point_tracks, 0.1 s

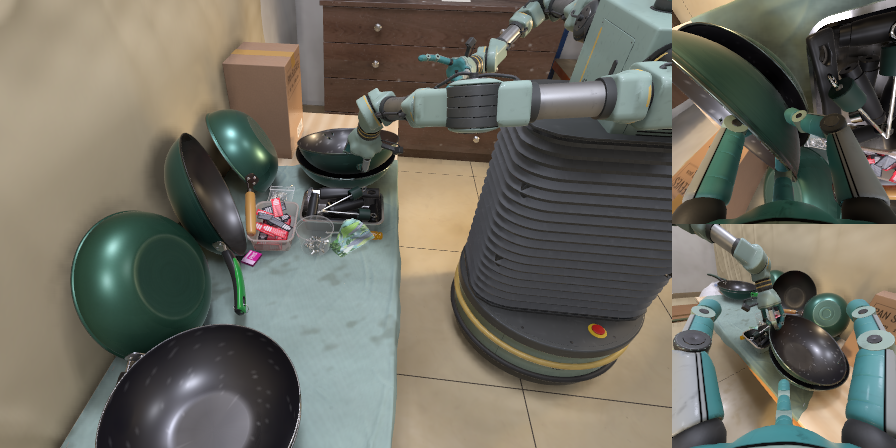R 299 -423 1193, -79 45 -42, -55 -23 80, 142, tips 0 -82 147, 71 41 147, -71 41 147. L 67 -176 1160, -10 40 91, 20 91 -37, 0, tips 0 9 145, 4 -5 141, -5 -5 142. Camera 763, 0 -76 -65
0: (462.2, 69.1, 1.243)
1: (457.3, 79.0, 1.128)
2: (416.1, 82.1, 1.258)
3: (0.000, -0.082, 0.147)
4: (0.071, 0.041, 0.147)
5: (-0.071, 0.041, 0.147)
10: (365.2, 137.6, 1.051)
11: (358.8, 165.1, 1.157)
12: (357.3, 159.2, 1.164)
13: (0.000, 0.009, 0.145)
14: (0.004, -0.005, 0.141)
15: (-0.005, -0.005, 0.142)

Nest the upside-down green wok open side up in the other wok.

0: (462.4, 68.9, 1.243)
1: (457.5, 78.9, 1.128)
2: (416.3, 81.9, 1.258)
10: (365.1, 145.8, 1.065)
11: (359.3, 174.9, 1.168)
12: (356.1, 161.6, 1.183)
13: (0.000, -0.018, 0.125)
14: (-0.021, 0.009, 0.120)
15: (0.019, 0.010, 0.121)
